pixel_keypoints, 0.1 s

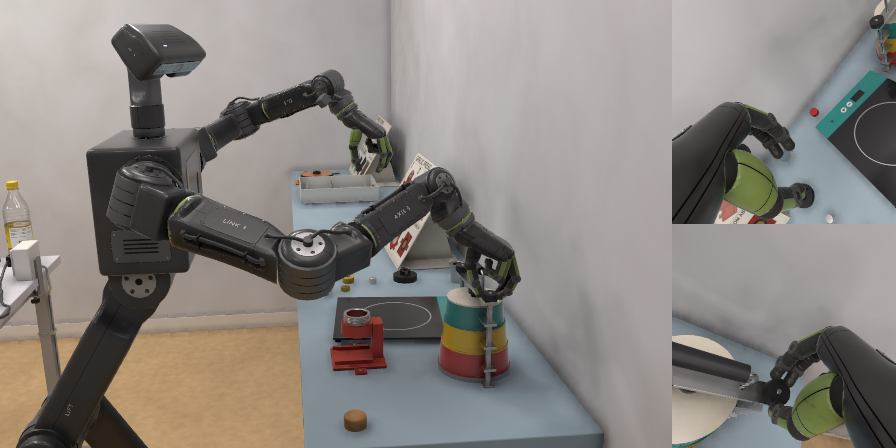R 284 123 1333, 3 96 26, 99 1 -16, 21, tips 12 29 124, 25 64 125, 6 65 125, -10 43 56, -22 42 51. L 81 -141 1768, 3 96 27, -96 -5 28, 35, tips 15 -22 125, 24 -71 125, 6 -71 125, -10 -41 66, -21 -39 59. Base. Camera 664, -3 -97 -26

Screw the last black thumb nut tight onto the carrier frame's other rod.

R654504499645597498659599499t509527490i497486495m499488495r500499500l501499500 L531340500522412499542413500t500501500i500501500r500500500l500500500 B500500500
